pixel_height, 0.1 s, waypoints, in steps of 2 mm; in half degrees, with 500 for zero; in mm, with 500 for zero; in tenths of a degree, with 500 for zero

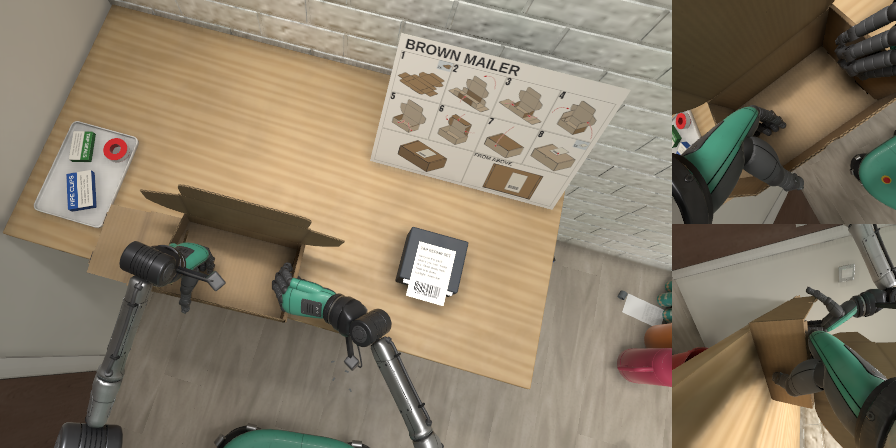R -89 988 139, -25 73 64, -97 -23 -12, 4, tips 18 37 124, 20 58 123, 5 55 123, -13 55 120, -27 59 109. L -274 947 122, -12 88 -47, -23 -48 -84, 84, tips 14 5 124, 21 -93 126, 4 -96 125, -12 -95 122, -28 -97 106. Base. Camera 1874, 0 97 25, 100 0 0

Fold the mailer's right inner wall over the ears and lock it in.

R290281439502496501496t500529487i500492497m500498499r500500500l501500499 L200280459502500500507t502504500i500495499m500497500r500496500l500499500 B500500500
